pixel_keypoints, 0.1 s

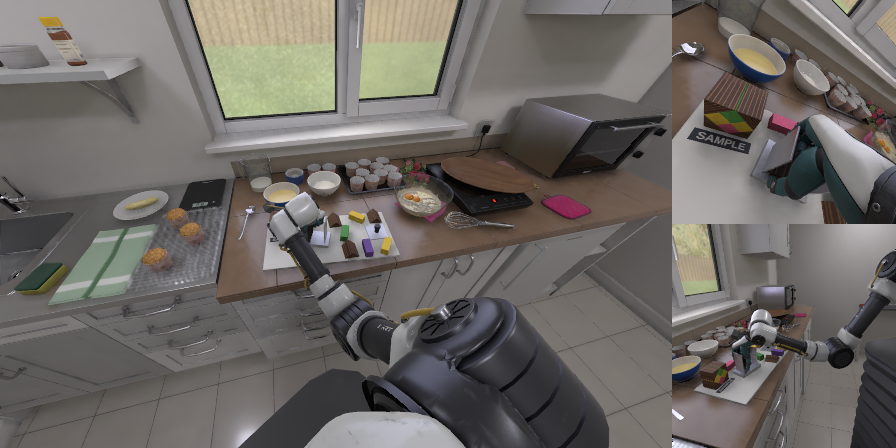R -101 27 790, -7 71 70, 12 -69 72, 34, tips 15 13 124, 15 80 125, 6 43 68, -10 41 61, -21 40 55. Base. Head -40 43. Camera 1527, 0 -72 -69

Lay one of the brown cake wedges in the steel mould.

R470471501469516508471504494t501502500i500498500m500500501r500500500l500500500 B500500500
